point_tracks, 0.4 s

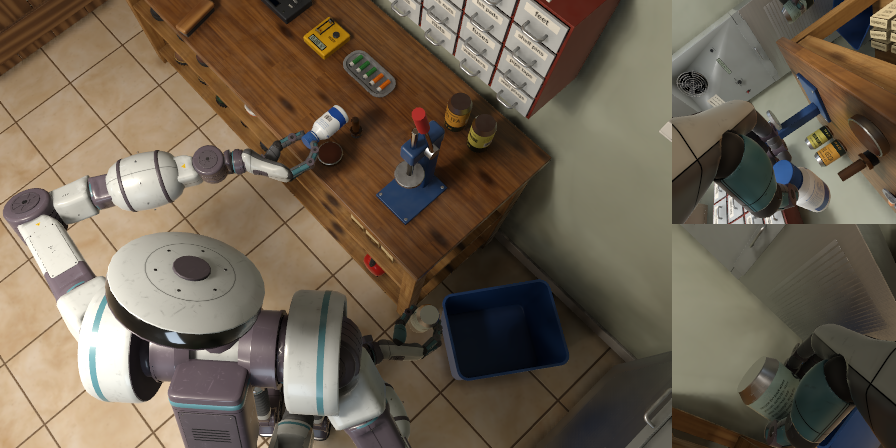R 252 269 1666, 51 -69 51, 83 55 -9, 57, tips 21 17 153, 30 93 154, 6 95 154. L -79 -211 1540, 72 -66 20, -69 -69 22, 28, tips 21 -33 153, 30 -82 154, 6 -80 154. Camera 2307, -6 -33 -94
0: (404.9, 351.9, 1.604)
1: (412.5, 310.3, 1.669)
2: (435.4, 325.5, 1.663)
3: (0.021, 0.017, 0.153)
4: (0.030, 0.093, 0.154)
5: (0.006, 0.095, 0.154)
10: (270.9, 171.8, 1.516)
11: (298.8, 136.3, 1.545)
12: (311.2, 148.4, 1.535)
13: (0.021, -0.033, 0.153)
14: (0.030, -0.082, 0.154)
15: (0.006, -0.080, 0.154)

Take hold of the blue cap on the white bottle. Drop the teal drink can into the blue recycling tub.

0: (428.4, 351.6, 1.661)
1: (437.5, 315.7, 1.737)
2: (454.6, 328.8, 1.731)
3: (0.023, 0.039, 0.150)
4: (0.030, 0.078, 0.152)
5: (0.006, 0.086, 0.152)
10: (272.7, 179.5, 1.531)
11: (312.3, 155.1, 1.525)
12: (317.5, 166.9, 1.528)
13: (0.023, -0.054, 0.147)
14: (0.029, -0.069, 0.151)
15: (0.006, -0.073, 0.152)
